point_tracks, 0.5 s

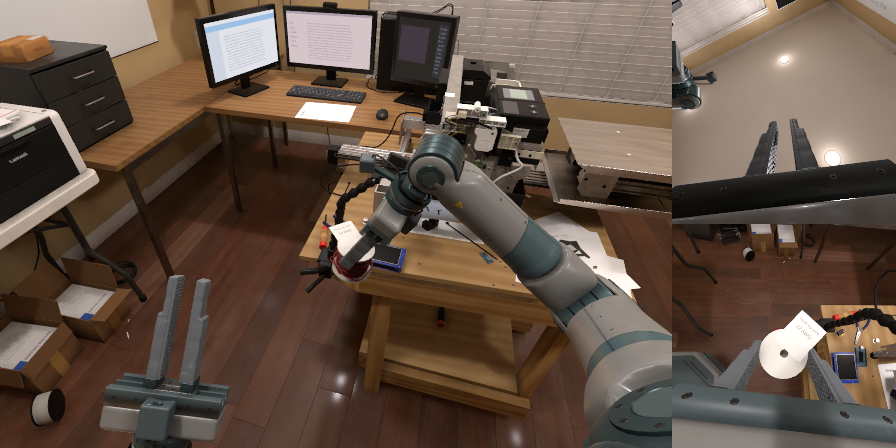R 40 48 727, -41 53 74, 45 -59 67, 73. L -177 77 440, 16 -99 5, -99 -16 -6, 21. Head -29 39. Camera 747, 0 -77 -63
0: (386.3, 214.6, 0.638)
1: (345.1, 262.9, 0.696)
2: (364.3, 233.0, 0.758)
10: (170.3, 387.0, 0.434)
11: (171.1, 284.2, 0.439)
12: (205.0, 289.2, 0.441)
head: (-0.498, 0.682)

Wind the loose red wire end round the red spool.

0: (430.9, 230.9, 0.675)
1: (396.2, 264.6, 0.767)
2: (429.5, 251.4, 0.790)
10: (170.3, 387.2, 0.434)
11: (171.1, 284.3, 0.439)
12: (205.0, 289.3, 0.441)
